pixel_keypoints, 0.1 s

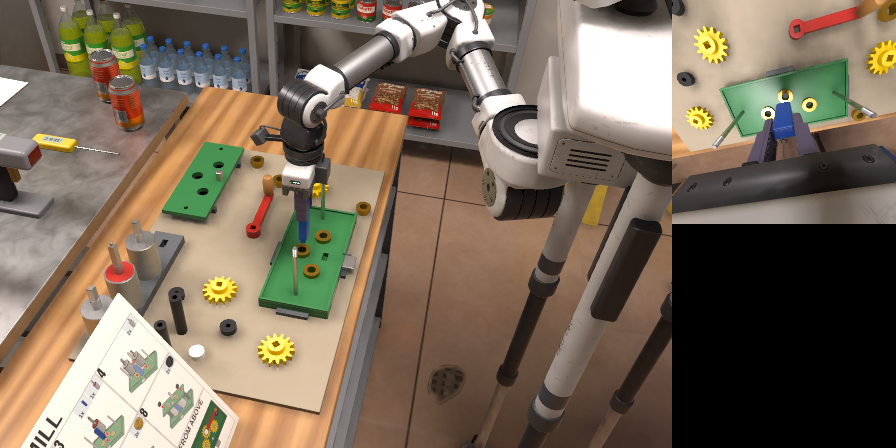R -59 -29 1182, -3 73 69, 21 -67 71, 25. Base. Camera 938, 3 -73 -68

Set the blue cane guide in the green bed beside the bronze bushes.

R486408506484490513486480498
